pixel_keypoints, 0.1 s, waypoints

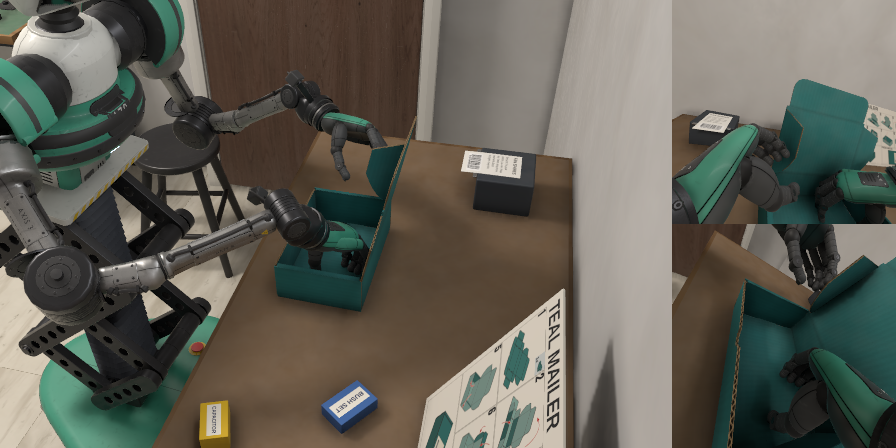R -4 84 1240, 3 78 62, 73 -44 53, 50, tips 14 15 124, 21 79 125, 4 80 125, -12 79 122, -28 83 109. L 45 -98 1277, 10 93 -35, -96 18 21, 38, tips 15 -19 124, 21 -71 125, 4 -74 126, -13 -75 122, -27 -77 109. Base. Camera 861, -2 -78 -63

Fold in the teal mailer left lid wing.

R496501506482594504512564507t502497500i500501500m500503502r500500500l499500500 L528349485521442484555429483t500500500i501499500l500500500 B500500500
